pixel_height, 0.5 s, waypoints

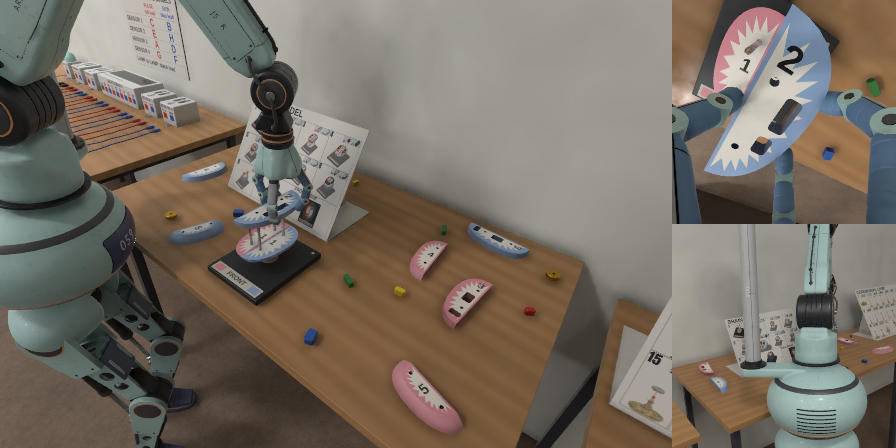R -101 430 652, -1 100 3, 80 3 -60, 65, tips 0 -45 147, 33 20 146, -33 19 146. Base. Camera 598, 2 58 81, 100 -4 0

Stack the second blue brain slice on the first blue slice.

R280212157500500500484t500516497i494489497m502490498
